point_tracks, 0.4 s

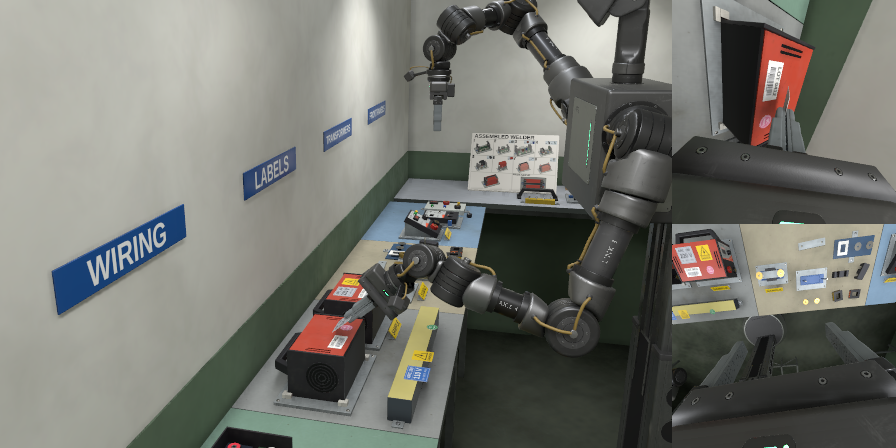R 289 -286 1852, 1 96 28, 14 -28 95, 110. L 34 200 1418, -72 59 37, -64 -76 -4, 0. Base. Camera 1612, -1 -96 -28
0: (437.7, 79.9, 1.818)
1: (436.4, 126.1, 1.790)
2: (435.9, 119.9, 1.913)
10: (391.8, 284.1, 1.373)
11: (347.6, 310.9, 1.418)
12: (353.5, 317.8, 1.418)
base: (0.000, 0.000, 0.000)

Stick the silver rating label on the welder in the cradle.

0: (437.9, 79.9, 1.818)
1: (436.6, 126.0, 1.790)
2: (436.1, 119.9, 1.914)
10: (355.2, 282.0, 1.361)
11: (318.6, 316.6, 1.407)
12: (325.6, 322.7, 1.406)
